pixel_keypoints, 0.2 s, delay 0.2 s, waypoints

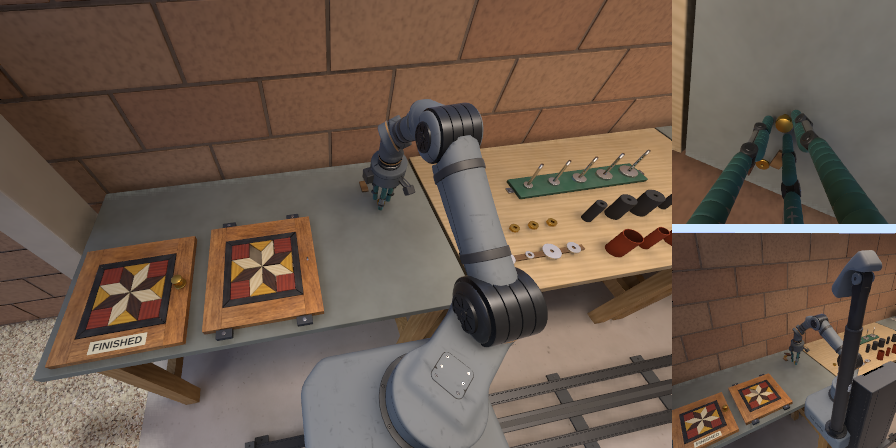R 150 -79 996, 2 47 88, -17 87 -46, 34. Base. Head -10 52. Camera 768, 0 -62 -79

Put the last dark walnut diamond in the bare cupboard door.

R548410500544434499541450507 B500500500 E499500
